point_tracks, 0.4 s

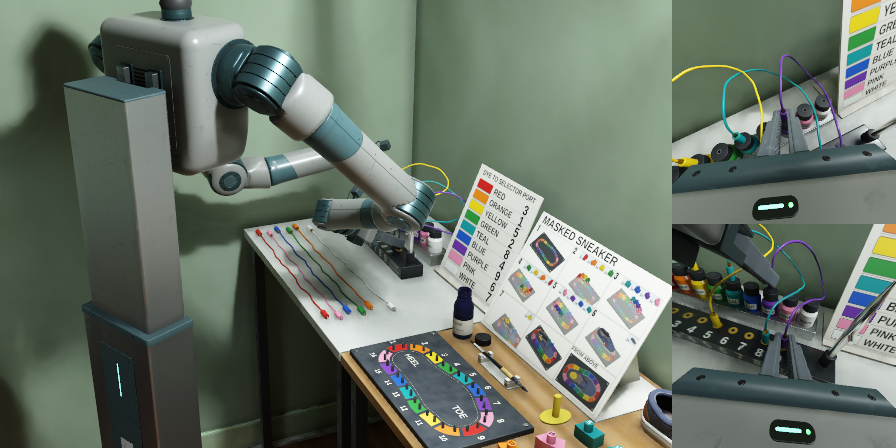R 167 49 2275, 72 28 63, 54 33 -77, 12. L 227 -43 2338, 76 59 26, 2 39 -92, 12. Base. Camera 1813, -1 -92 -39
0: (365.4, 228.7, 2.199)
1: (392.8, 239.0, 2.287)
2: (399.9, 243.0, 2.262)
10: (384.0, 181.6, 2.306)
11: (416.6, 209.7, 2.323)
12: (415.4, 205.5, 2.353)
base: (0.000, 0.000, 0.000)

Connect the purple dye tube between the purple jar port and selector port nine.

0: (365.5, 234.1, 2.206)
1: (393.9, 245.3, 2.289)
2: (398.3, 247.9, 2.274)
10: (384.2, 187.3, 2.312)
11: (416.2, 214.8, 2.334)
12: (415.4, 212.1, 2.353)
